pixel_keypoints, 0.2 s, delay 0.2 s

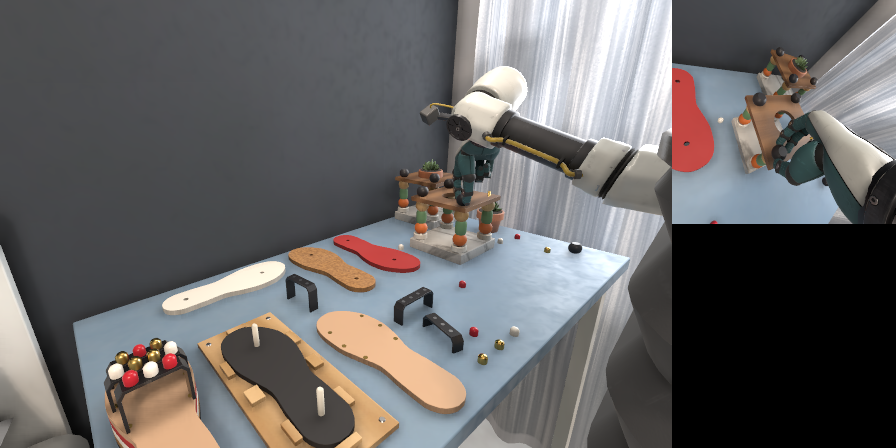R 265 -57 732, 4 94 33, 16 -33 93, 16, tips 14 31 124, 23 64 125, 5 61 124, -10 40 59, -21 40 54. Base. Camera 346, -4 -94 -33

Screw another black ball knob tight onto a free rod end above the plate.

R630369503624459515626456491t504528489i498485495m500488495r499502497l500501498 B500500500
